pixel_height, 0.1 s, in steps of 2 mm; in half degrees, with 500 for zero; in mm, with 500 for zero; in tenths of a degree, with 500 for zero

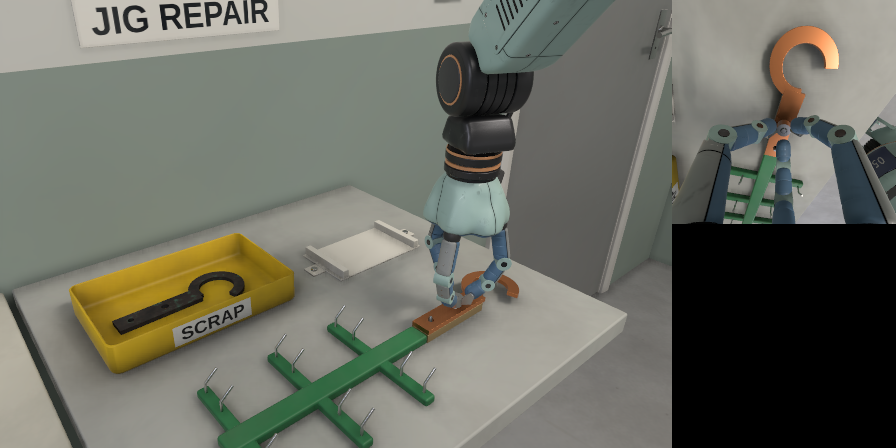R 148 361 550, 0 100 0, 45 0 -89, 21, tips 0 -19 145, 16 8 145, -17 9 146. Base. Camera 1225, 0 45 89, 100 0 0

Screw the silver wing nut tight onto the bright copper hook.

R457279439500496500513t500494500i505505501m495503500 B500500500
